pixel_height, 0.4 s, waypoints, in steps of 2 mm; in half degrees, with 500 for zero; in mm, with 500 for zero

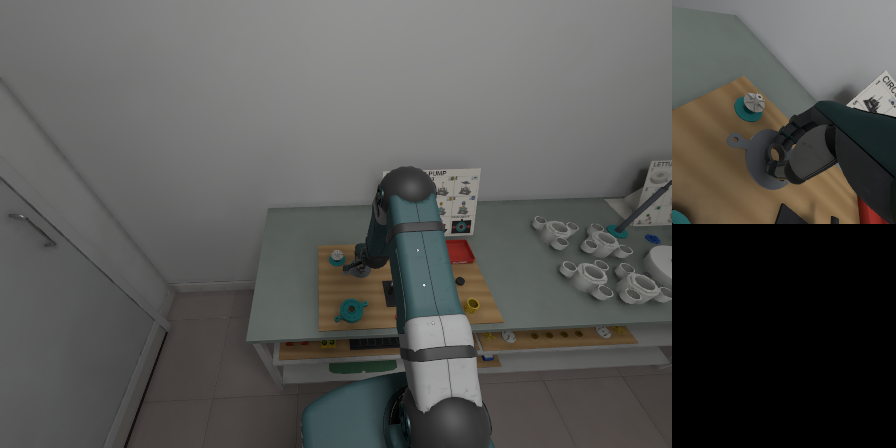R 92 874 605, 1 100 -1, -8 1 100, 26, tips 15 26 125, 24 66 126, 6 67 126. Camera 1739, 0 73 68, 100 0 0

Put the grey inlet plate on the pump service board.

R359269417501500500485t501509498i499496499m500496499
